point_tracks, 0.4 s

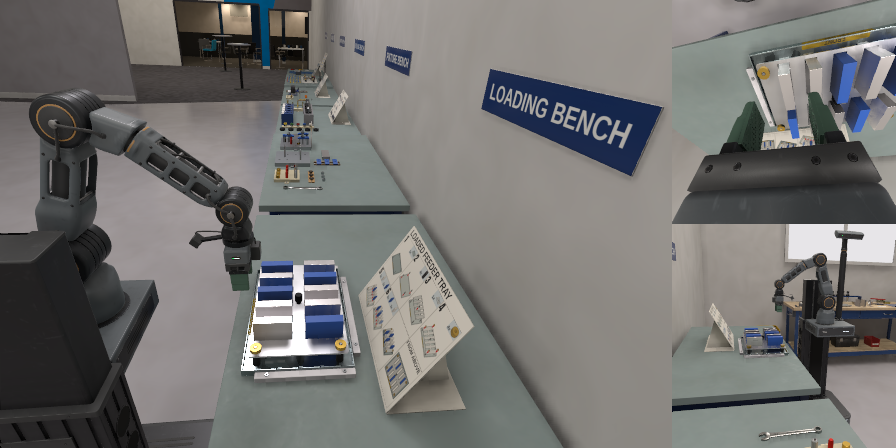R -225 128 879, -3 88 47, -10 -48 87, 55. Base. Camera 779, 4 -88 -47
0: (236.9, 232.8, 0.822)
1: (239.4, 285.8, 0.846)
2: (243.4, 267.0, 0.912)
base: (0.000, 0.000, 0.000)

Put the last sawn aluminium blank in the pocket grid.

0: (221.8, 225.3, 0.812)
1: (224.1, 279.8, 0.834)
2: (229.6, 260.0, 0.904)
